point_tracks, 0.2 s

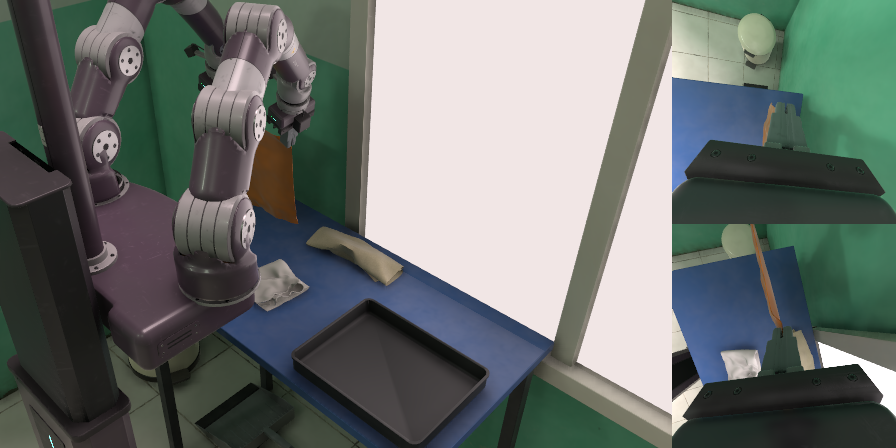R -108 -190 1578, -13 51 85, 73 -53 43, 2. L -282 -283 1716, -14 55 82, 71 -52 47, 2. Base. Camera 1041, 1 -82 -58
0: (291.0, 103.2, 1.476)
1: (283.0, 140.5, 1.573)
2: (290.5, 135.9, 1.582)
10: (219.6, 71.6, 1.617)
11: (223.1, 105.3, 1.721)
12: (216.0, 109.3, 1.711)
base: (0.000, 0.000, 0.000)

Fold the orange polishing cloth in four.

0: (291.2, 103.2, 1.476)
1: (282.7, 140.8, 1.573)
2: (291.1, 135.6, 1.583)
10: (219.6, 71.6, 1.618)
11: (222.8, 105.5, 1.721)
12: (216.3, 109.2, 1.712)
